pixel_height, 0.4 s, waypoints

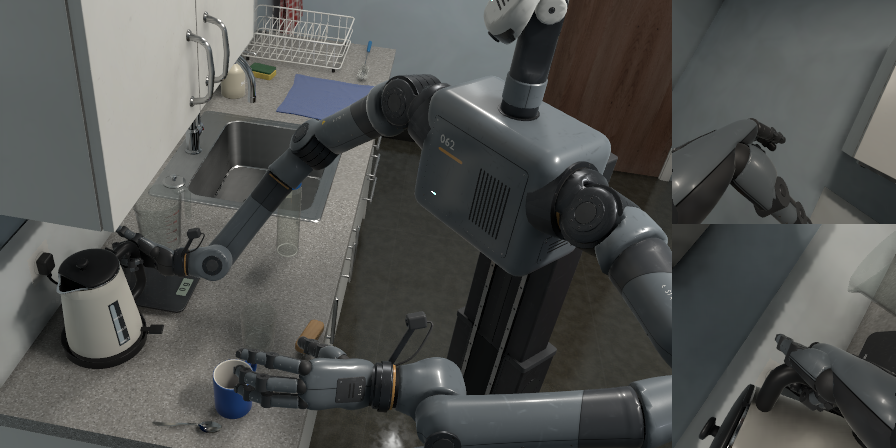R -407 983 1124, -79 -4 -61, -61 12 78, 0, tips 68 95 79, 25 44 79, 6 35 58, -13 42 66. L -25 707 642, -76 27 60, 65 34 67, 96, tips 17 13 122, 29 -106 123, 6 -107 125, -18 -107 121. Camera 1162, 5 60 80, 100 -8 0

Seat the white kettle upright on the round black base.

R109260180499500496500t498500501i500501494m500502498r500501496 L277352457500500500500
